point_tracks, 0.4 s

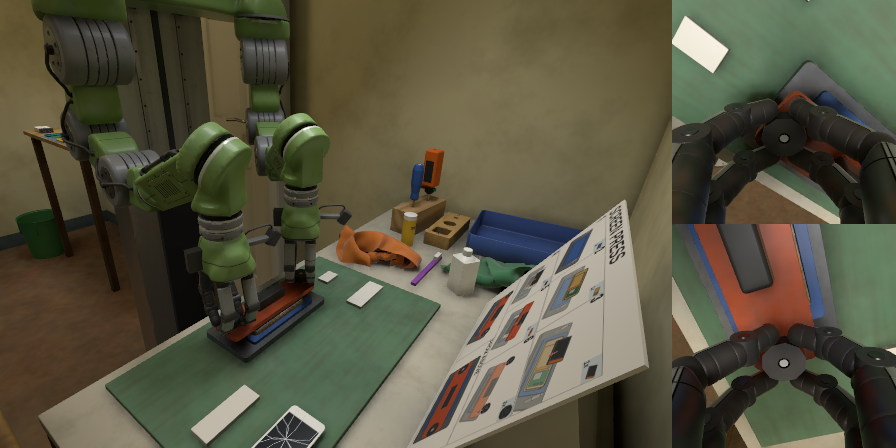R -166 148 559, -4 91 40, 64 34 -69, 5, tips 19 -10 144, 18 11 146, -18 11 145, -18 -12 146. L -68 97 688, -5 92 40, 4 40 -91, 7, tips 20 11 146, 18 -12 146, -18 -9 145, -18 10 146. Base. Camera 430, 4 -92 -40
0: (223.1, 249.7, 0.511)
1: (226.0, 313.3, 0.568)
2: (232.8, 321.6, 0.550)
3: (0.019, -0.010, 0.144)
4: (0.018, 0.011, 0.146)
5: (-0.018, 0.011, 0.145)
6: (-0.018, -0.012, 0.146)
10: (300.1, 215.9, 0.640)
11: (299.4, 277.0, 0.675)
12: (300.1, 269.7, 0.700)
13: (0.020, 0.011, 0.146)
14: (0.018, -0.012, 0.146)
15: (-0.018, -0.009, 0.145)
16: (-0.018, 0.010, 0.146)
base: (0.000, 0.000, 0.000)

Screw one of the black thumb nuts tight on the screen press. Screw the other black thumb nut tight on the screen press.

0: (223.8, 249.9, 0.511)
1: (214.4, 316.2, 0.560)
2: (245.4, 318.8, 0.558)
3: (0.018, -0.023, 0.146)
4: (0.018, 0.023, 0.146)
5: (-0.018, 0.024, 0.146)
6: (-0.018, -0.023, 0.146)
10: (300.3, 216.0, 0.640)
11: (305.7, 279.8, 0.668)
12: (295.2, 267.4, 0.708)
13: (0.018, 0.023, 0.146)
14: (0.018, -0.022, 0.146)
15: (-0.018, -0.023, 0.147)
16: (-0.018, 0.022, 0.147)
